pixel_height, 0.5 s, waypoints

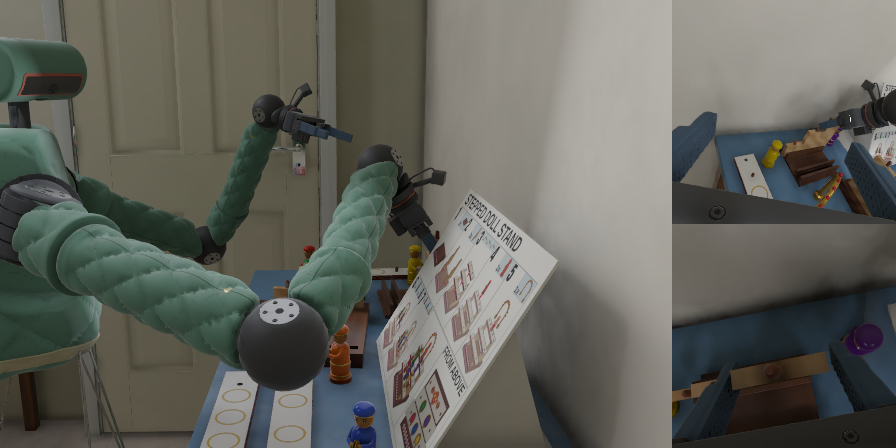R 197 343 1239, 56 83 3, 5 0 -100, 75. L -1 144 1602, 82 26 -51, -48 -15 -86, 110. Camera 468, 0 22 98, 100 1 0

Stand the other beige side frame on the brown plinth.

R437253125500500500471 L335135324500500500500
